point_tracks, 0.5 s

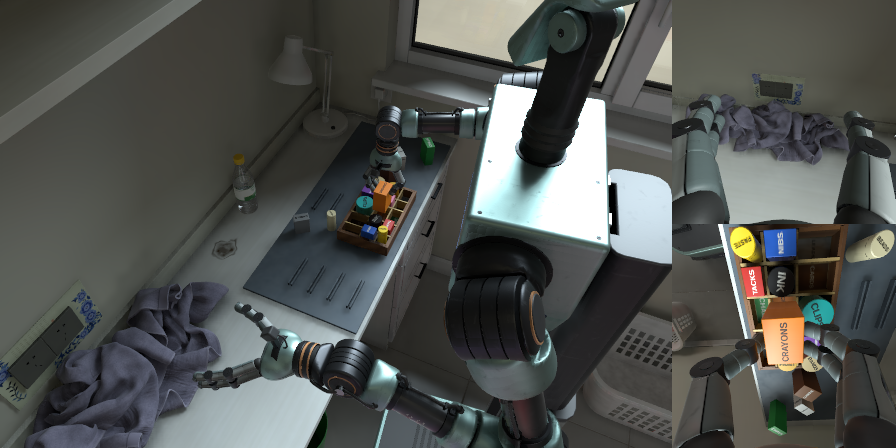R 138 -104 1515, 1 66 75, -90 -32 29, 35, tips 0 -26 145, 12 26 146, -12 26 147. L -197 209 914, -93 -9 36, 31 -71 63, 126, tips 0 75 145, 12 -74 147, -12 -74 147. Base. Camera 1210, -1 -67 -74
0: (385.1, 156.2, 1.425)
1: (391.3, 190.2, 1.507)
2: (373.7, 184.6, 1.522)
3: (0.000, -0.026, 0.145)
4: (0.012, 0.026, 0.146)
5: (-0.012, 0.026, 0.147)
10: (284.0, 354.4, 0.871)
11: (240.7, 308.1, 0.960)
12: (203.4, 379.3, 0.868)
13: (0.000, 0.075, 0.145)
14: (0.012, -0.074, 0.147)
15: (-0.012, -0.074, 0.147)
base: (0.000, 0.000, 0.000)

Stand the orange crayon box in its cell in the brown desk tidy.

0: (384.5, 166.0, 1.453)
1: (388.3, 198.2, 1.537)
2: (375.7, 194.1, 1.548)
3: (0.000, -0.015, 0.142)
4: (0.012, 0.019, 0.145)
5: (-0.012, 0.017, 0.145)
